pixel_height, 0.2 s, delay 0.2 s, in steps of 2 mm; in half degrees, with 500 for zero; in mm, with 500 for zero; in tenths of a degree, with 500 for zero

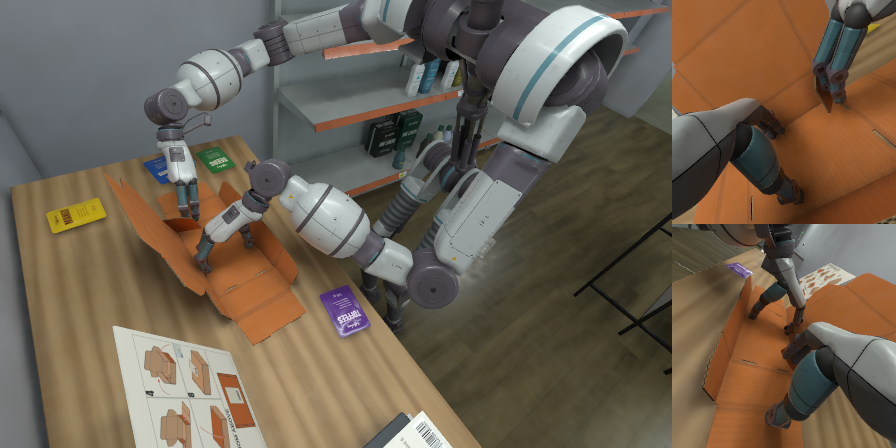R -304 731 707, 0 99 -11, 34 -10 -93, 93, tips 22 1 153, 30 115 155, 6 115 155. L -176 759 567, -1 100 -1, 77 2 63, 100, tips 22 2 154, 30 -118 154, 6 -119 155. Base. Camera 1562, 10 73 68, 99 -14 0

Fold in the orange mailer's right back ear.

R183216410503481506501t500499500i500501500m500500500 L228254396503500497497t500500499i500500500m501505502 B500500500
